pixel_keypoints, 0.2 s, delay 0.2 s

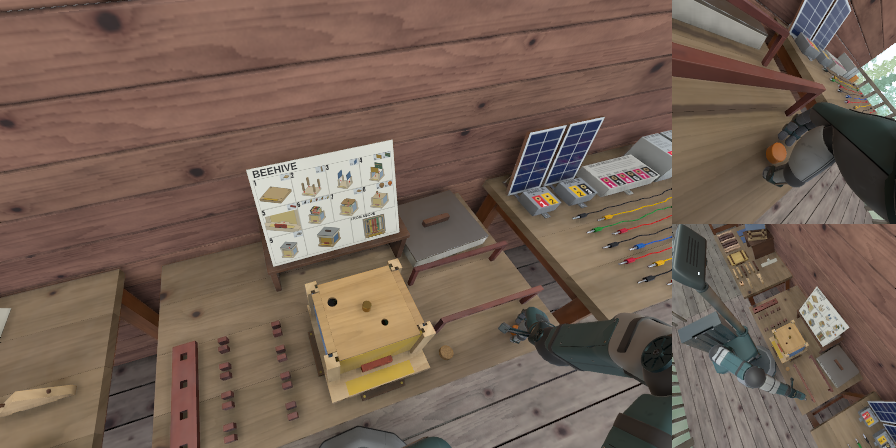R 517 301 832, 0 61 79, 62 -63 48, 46, tips 15 16 124, 21 77 125, 4 77 125. Base. Head 70 53. Camera 873, 0 -61 -80

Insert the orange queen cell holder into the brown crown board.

R703633500677665507682648494t500513500i500487500m500489500 B500500500
